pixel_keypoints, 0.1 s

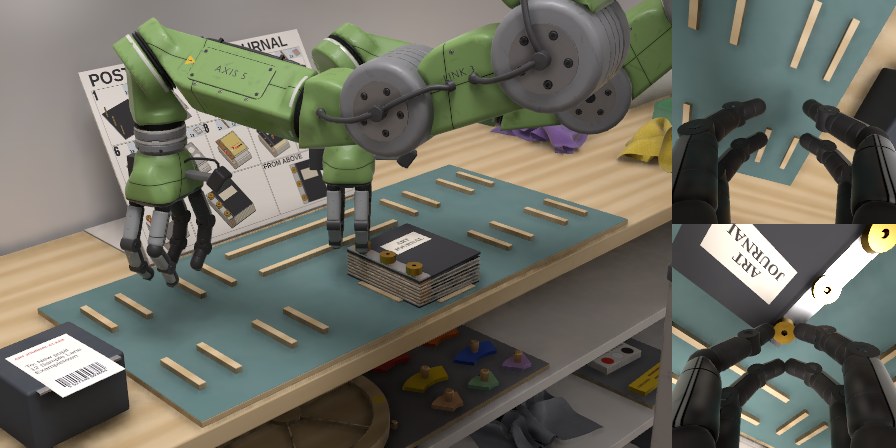R 19 22 1415, 2 93 38, -8 38 -92, 16, tips 18 -15 146, 18 17 146, -18 7 143, -18 -6 142. L -199 49 1245, 2 92 38, -48 35 -81, 32, tips 18 24 147, 18 -24 146, -18 -24 147, -18 24 146. Base. Camera 626, -2 -92 -38

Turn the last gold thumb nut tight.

R514395506519513500510521512t500506498i500489496m500498500r500501500 L328420500323571500349547500t500499500i500499501m500500500r500499500 B500500500
